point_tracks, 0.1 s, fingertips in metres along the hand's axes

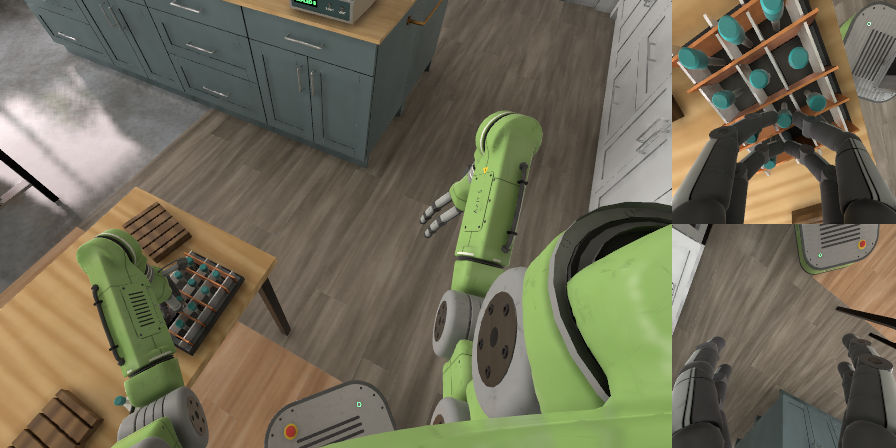R 277 -3 737, 0 54 84, -99 11 -8, 126, tips 18 -74 147, 18 74 147, -18 74 147, -18 -74 147. L -399 190 786, 0 54 84, 56 70 -44, 13, tips 19 15 146, 18 -14 147, -18 -5 144, -18 7 144. Base. Camera 1594, 0 -54 -84
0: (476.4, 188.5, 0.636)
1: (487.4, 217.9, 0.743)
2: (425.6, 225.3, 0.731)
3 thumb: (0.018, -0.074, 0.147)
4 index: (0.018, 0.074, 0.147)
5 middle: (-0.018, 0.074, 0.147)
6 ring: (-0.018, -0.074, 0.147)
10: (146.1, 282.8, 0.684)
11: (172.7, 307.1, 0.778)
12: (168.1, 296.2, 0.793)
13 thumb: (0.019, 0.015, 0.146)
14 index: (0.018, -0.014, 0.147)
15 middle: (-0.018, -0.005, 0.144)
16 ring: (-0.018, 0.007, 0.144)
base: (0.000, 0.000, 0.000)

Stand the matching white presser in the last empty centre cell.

0: (476.5, 188.6, 0.636)
1: (487.5, 217.9, 0.743)
2: (425.7, 225.3, 0.732)
10: (146.4, 283.2, 0.685)
11: (173.0, 307.7, 0.779)
12: (168.3, 296.2, 0.794)
13 thumb: (0.019, 0.016, 0.146)
14 index: (0.018, -0.015, 0.146)
15 middle: (-0.018, -0.006, 0.143)
16 ring: (-0.018, 0.008, 0.143)
